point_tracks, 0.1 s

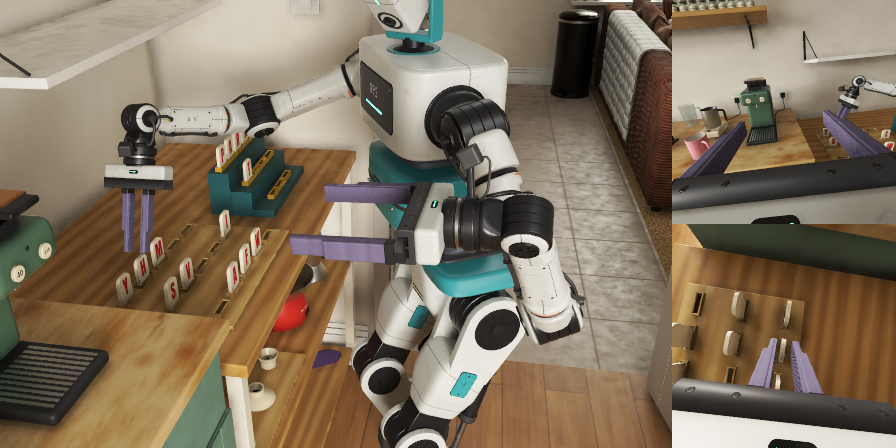R -406 46 1416, -5 100 6, -98 -6 19, 24. L -23 -9 894, -95 -4 31, 29 -49 83, 128. Base. Camera 760, -3 -89 -45
0: (137.7, 186.6, 1.409)
1: (145.8, 246.1, 1.412)
2: (125.9, 244.7, 1.420)
10: (409.1, 219.8, 0.858)
11: (334.1, 190.3, 0.956)
12: (298.5, 245.4, 0.833)
base: (0.000, 0.000, 0.000)

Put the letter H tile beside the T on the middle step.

0: (139.0, 192.2, 1.416)
1: (146.9, 251.4, 1.419)
2: (127.2, 249.9, 1.428)
10: (409.1, 219.7, 0.858)
11: (334.1, 190.2, 0.956)
12: (298.5, 245.3, 0.833)
